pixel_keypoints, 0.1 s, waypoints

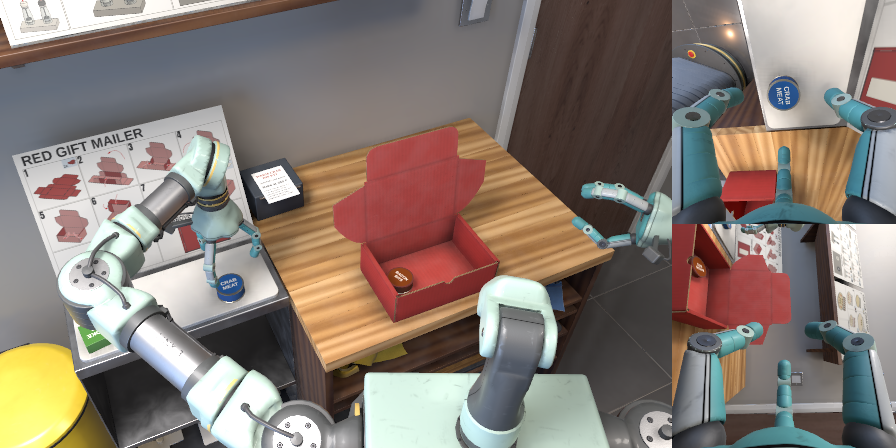R 433 -37 1052, -90 -30 32, 23 -94 -24, 56, tips 0 -36 146, 31 18 146, -32 19 146. L -218 68 1190, 1 73 69, -76 -44 48, 100, tips 0 58 147, 50 -29 147, -50 -29 147. Base. Camera 981, -1 -72 -69

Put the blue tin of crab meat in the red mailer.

R822497500741499501756433500t500500500i500499499m500500500 L377482501365527502407572501t500500500i501500500m500500500 B500501500
